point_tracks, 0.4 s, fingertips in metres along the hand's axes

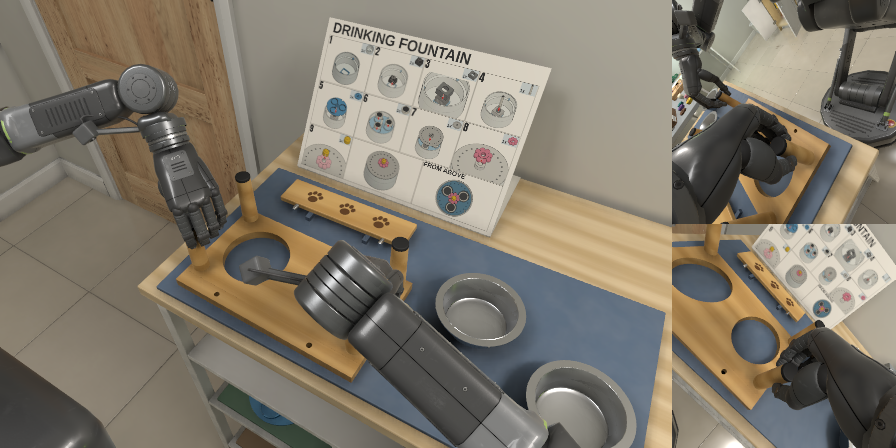R 26 125 683, 2 71 70, 28 -68 68, 19, tips 13 29 124, 21 64 125, 4 61 125, -13 59 122, -28 61 109. L -229 14 799, 3 70 71, -47 -62 63, 18, tips 16 -32 124, 21 -66 125, 4 -63 125, -12 -61 122, -27 -63 110. Base. Camera 681, -2 -70 -71
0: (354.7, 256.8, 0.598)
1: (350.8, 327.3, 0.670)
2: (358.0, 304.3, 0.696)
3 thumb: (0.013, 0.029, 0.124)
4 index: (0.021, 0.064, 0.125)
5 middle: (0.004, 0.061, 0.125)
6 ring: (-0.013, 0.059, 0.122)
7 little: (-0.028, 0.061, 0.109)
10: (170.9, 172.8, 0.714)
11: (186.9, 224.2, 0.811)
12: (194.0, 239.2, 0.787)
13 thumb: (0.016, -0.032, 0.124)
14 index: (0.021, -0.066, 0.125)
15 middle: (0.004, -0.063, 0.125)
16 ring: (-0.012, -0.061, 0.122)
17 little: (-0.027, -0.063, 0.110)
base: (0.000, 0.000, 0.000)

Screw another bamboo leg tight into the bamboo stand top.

0: (353.1, 256.0, 0.598)
1: (348.1, 320.6, 0.676)
2: (357.9, 308.1, 0.690)
3 thumb: (0.018, 0.037, 0.122)
4 index: (0.020, 0.060, 0.124)
5 middle: (0.004, 0.059, 0.125)
7 little: (-0.027, 0.060, 0.109)
10: (172.2, 173.2, 0.712)
11: (191.2, 227.0, 0.805)
12: (190.7, 237.5, 0.789)
13 thumb: (0.015, -0.046, 0.119)
14 index: (0.021, -0.059, 0.123)
15 middle: (0.004, -0.062, 0.124)
